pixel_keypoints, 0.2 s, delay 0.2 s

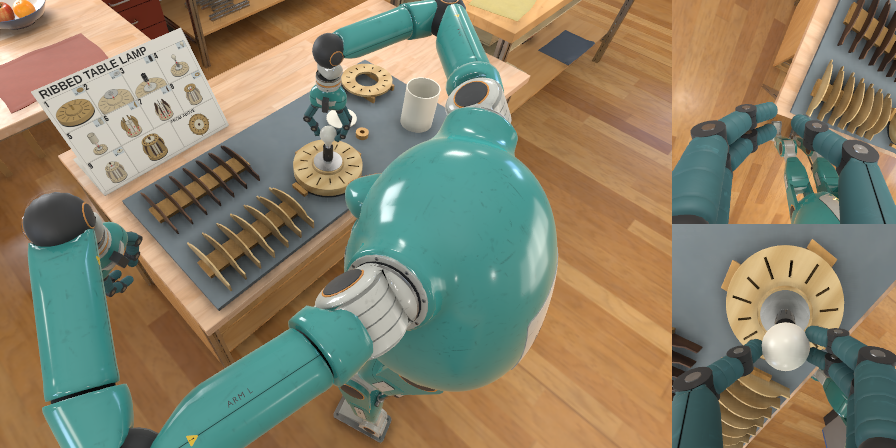R -21 -240 1145, -3 59 81, 98 15 -8, 37, tips 0 -27 145, 12 27 146, -12 27 147. L -357 76 746, -11 34 94, 41 -84 35, 12, tips 0 15 146, 12 -14 147, -12 -14 147. Base. Camera 953, 2 -59 -81

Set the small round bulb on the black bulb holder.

R491305502487355509495369494t500511497i500493498m500491498 L263535500295554498286576501t500500500i500500500m500500500
